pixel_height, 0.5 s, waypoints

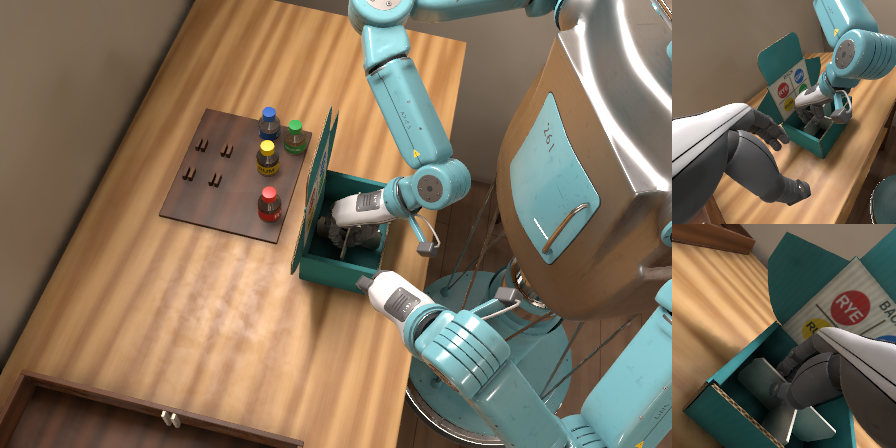R 86 935 523, -9 100 2, -99 -9 15, 0, tips 16 41 123, 21 54 124, 4 52 125. L 149 794 345, 22 94 26, 77 0 -64, 57, tips 15 -11 125, 21 -83 126, 4 -83 125. Base. Camera 997, 6 86 51, 100 -7 0

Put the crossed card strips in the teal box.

R346240060500500500504t500496500i500503500m500503500 L402305203500500500501t500500500i500500500m500500500 B500500500
